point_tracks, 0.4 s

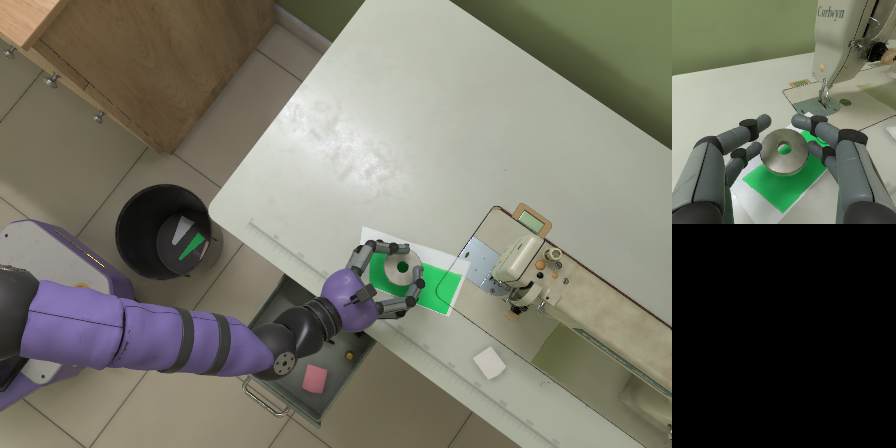R 107 63 923, 77 -43 47, 53 84 -11, 21, tips 18 -21 144, 18 16 143, -18 35 146, -18 -35 146. Camera 1742, 0 -13 -99
0: (344.5, 302.8, 0.867)
1: (397.3, 253.1, 0.925)
2: (411.9, 275.8, 0.921)
3: (0.018, -0.021, 0.144)
4: (0.018, 0.016, 0.143)
5: (-0.018, 0.035, 0.146)
6: (-0.018, -0.035, 0.146)

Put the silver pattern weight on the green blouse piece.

0: (344.4, 309.6, 0.887)
1: (396.7, 261.2, 0.945)
2: (410.7, 283.8, 0.941)
5: (-0.018, 0.016, 0.142)
6: (-0.018, -0.016, 0.142)
